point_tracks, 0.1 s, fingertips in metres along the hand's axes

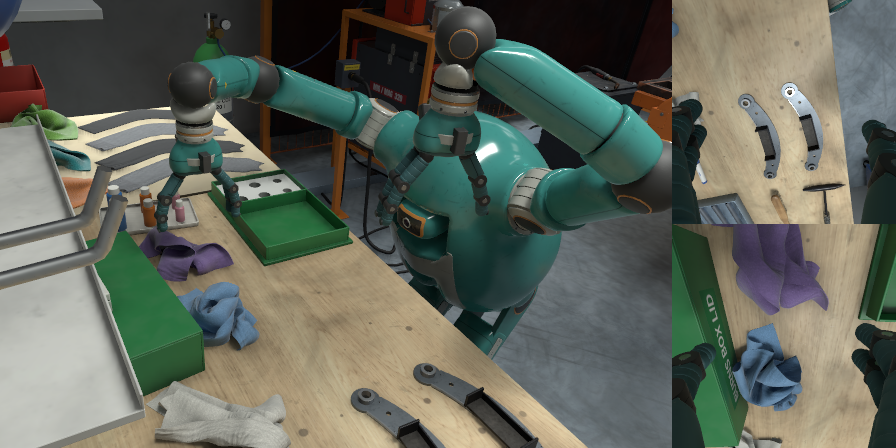R -245 -17 1000, -8 86 50, 81 -23 53, 116, tips 0 -67 146, 12 66 147, -12 66 147. L 139 -21 792, -7 86 51, 97 -5 23, 126, tips 0 75 145, 12 -74 147, -12 -74 147. Base. Camera 654, 7 -86 -51
0: (194.9, 151.5, 0.940)
1: (160.6, 222.6, 0.964)
2: (232.6, 205.4, 1.036)
3 thumb: (0.000, -0.067, 0.146)
4 index: (0.012, 0.066, 0.147)
5 middle: (-0.012, 0.066, 0.147)
10: (447.7, 127.6, 0.731)
11: (480.2, 205.5, 0.808)
12: (383.8, 210.5, 0.775)
13 thumb: (0.000, 0.075, 0.145)
14 index: (0.012, -0.074, 0.147)
15 middle: (-0.012, -0.074, 0.147)
base: (0.000, 0.000, 0.000)

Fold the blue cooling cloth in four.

0: (195.8, 157.7, 0.933)
1: (166.3, 228.6, 0.960)
2: (229.4, 211.7, 1.027)
3 thumb: (0.000, -0.060, 0.147)
4 index: (0.012, 0.060, 0.148)
5 middle: (-0.012, 0.060, 0.148)
10: (447.7, 127.6, 0.731)
11: (480.1, 205.4, 0.808)
12: (383.7, 210.4, 0.775)
